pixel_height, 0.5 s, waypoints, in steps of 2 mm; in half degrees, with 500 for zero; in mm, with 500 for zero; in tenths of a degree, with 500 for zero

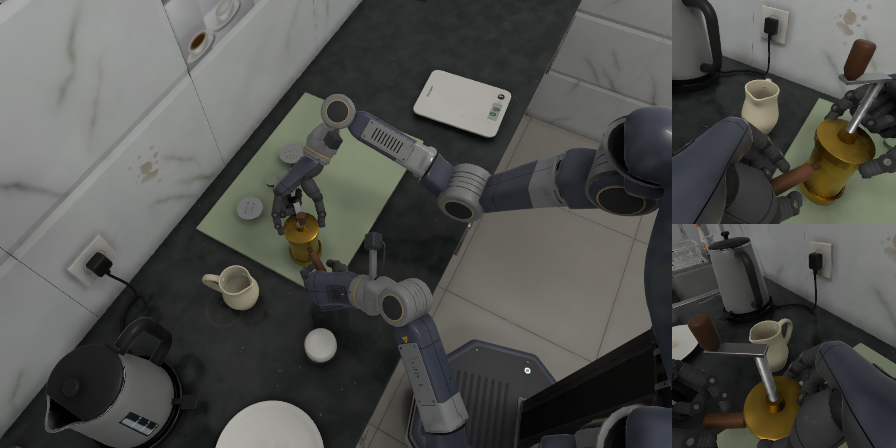R -98 861 481, 13 72 -68, -98 1 -19, 45, tips 15 5 124, 15 87 125, 7 44 71, -10 40 63, -21 39 57. L -57 891 403, -16 71 69, 97 0 23, 12, tips 15 -28 124, 15 -66 125, 6 -44 75, -10 -40 66, -21 -39 60. Base. Camera 1881, -3 87 49, 100 3 0

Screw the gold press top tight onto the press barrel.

R302225509500596500485t501516500i501485499m500500495r500500495l500501496 L320265495500500500499t500500500i500500500m500500500r500500500l500500500
